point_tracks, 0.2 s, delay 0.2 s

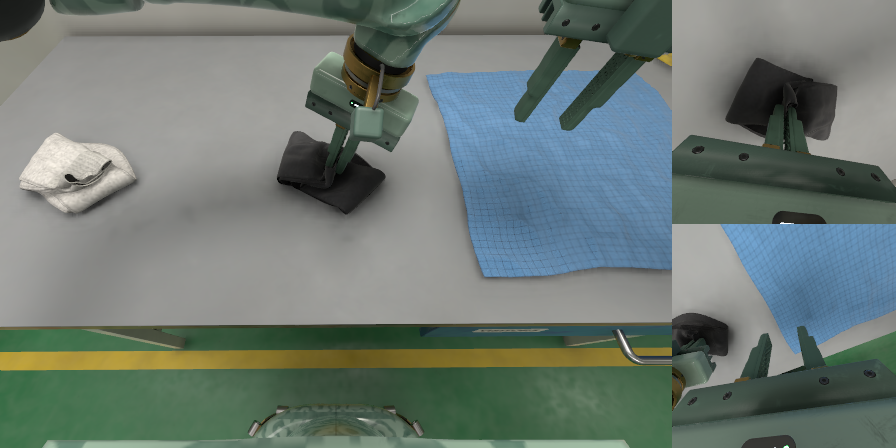R 218 -116 280, -2 50 86, 97 23 -11, 36. L 2 -88 384, -28 48 83, -89 -46 -3, 4. Base. Head 0 60. Camera 473, 0 -50 -87
0: (678.4, -50.3, 0.177)
1: (520.2, 104.7, 0.283)
2: (577.3, 115.0, 0.277)
10: (368.8, 82.2, 0.284)
11: (328.9, 156.2, 0.384)
12: (344.0, 164.2, 0.384)
base: (0.000, 0.000, 0.000)
head: (-0.001, 1.048)

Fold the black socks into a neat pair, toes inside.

0: (678.4, -50.4, 0.176)
1: (520.1, 104.6, 0.283)
2: (577.2, 114.9, 0.277)
10: (375.0, 83.1, 0.282)
11: (335.2, 157.9, 0.382)
12: (347.7, 164.9, 0.382)
head: (-0.001, 1.046)
